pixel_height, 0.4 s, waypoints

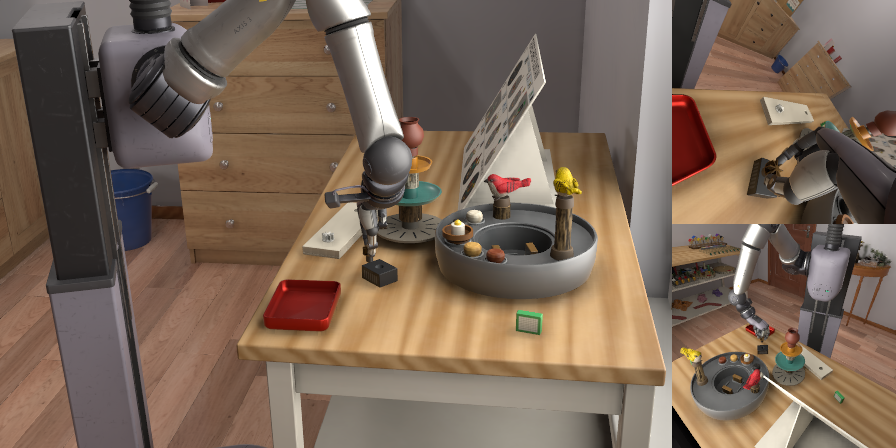R 27 605 1339, 0 100 0, -15 0 99, 8, tips 13 26 104, 13 55 105, 5 37 53, -8 36 47. Base. Camera 672, -2 39 92, 100 5 0

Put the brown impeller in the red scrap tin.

R328263067501527501492t501511497i501490497m500500500r500500500 B500500500
